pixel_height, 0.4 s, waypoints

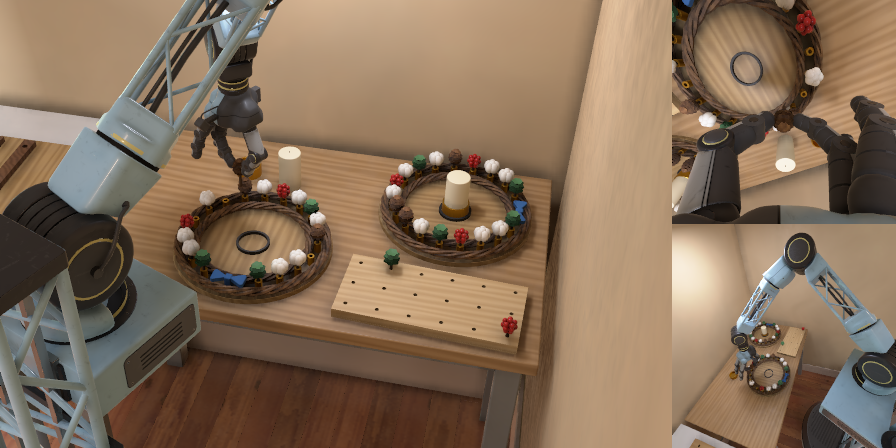R -190 1117 1548, 0 100 -1, -74 0 67, 23, tips 0 -25 175, 30 95 176, 0 21 177, -30 95 176. Base. Camera 1271, 1 64 77, 100 -1 0

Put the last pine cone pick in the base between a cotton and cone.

R222169116501498500486t500521492i500500500m500468485r500500500 B500500500
